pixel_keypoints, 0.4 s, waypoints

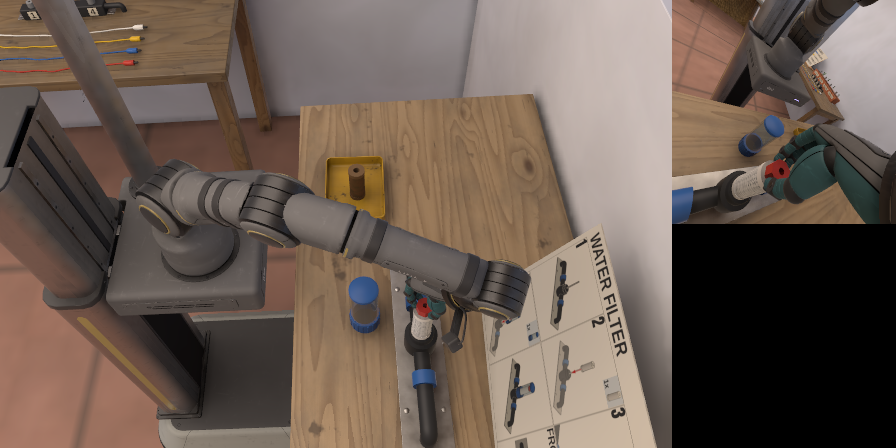R 144 135 954, 6 55 83, -69 -58 44, 21, tips 14 22 104, 18 54 106, 4 55 105. Base. Camera 1053, -6 -55 -83

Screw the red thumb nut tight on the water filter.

R591566501587631503586610498t501522493i499484494m500493497
